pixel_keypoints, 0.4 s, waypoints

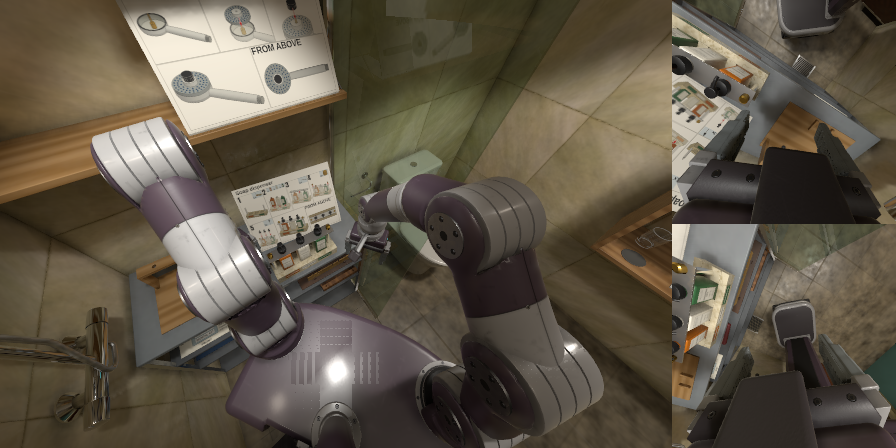R 89 92 690, 0 58 81, 94 28 -20, 94. L -288 121 711, 0 57 82, -60 66 -46, 94. Base. Camera 914, 0 -58 -81

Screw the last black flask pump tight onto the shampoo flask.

done
